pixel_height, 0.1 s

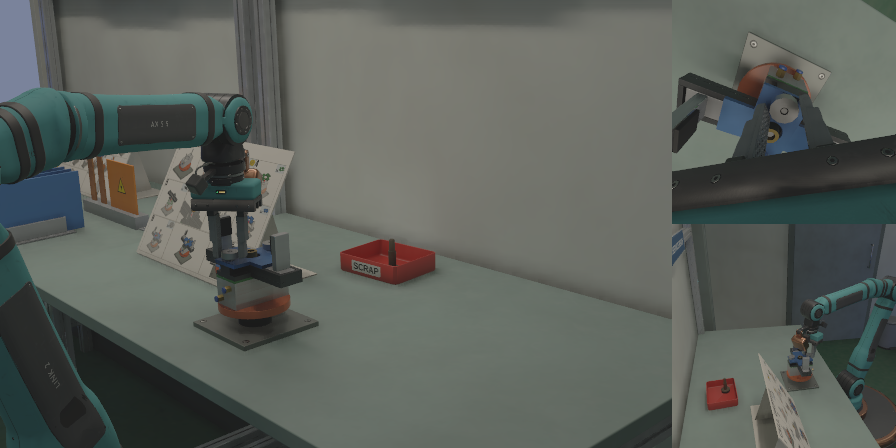R -196 433 1449, 0 100 0, -98 0 21, 34. Camera 584, -1 26 96, 100 4 0

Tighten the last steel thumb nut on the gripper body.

R229249151501434500500
